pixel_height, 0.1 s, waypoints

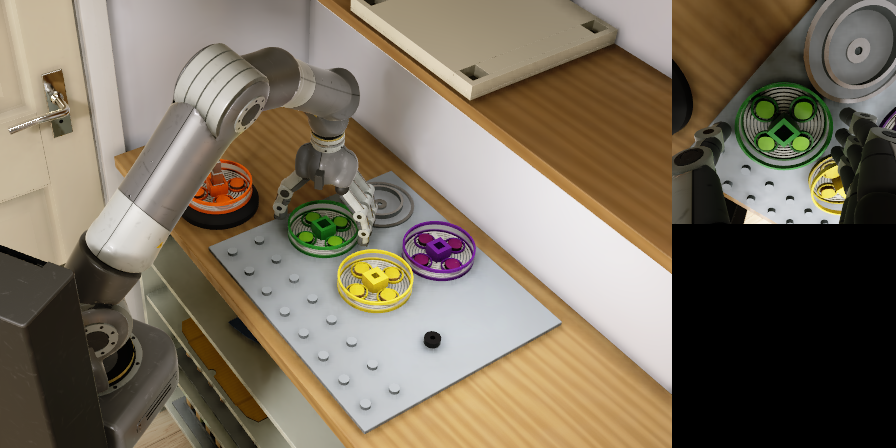R 25 1235 1394, 0 100 -1, 97 0 -22, 144, tips 0 -85 176, 30 82 178, 0 82 178, -30 82 179. Base. Camera 1283, 3 67 74, 100 -4 0

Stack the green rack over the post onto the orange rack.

R323220040501501500490t500508500i500493500m500491500r500493500 B501500500
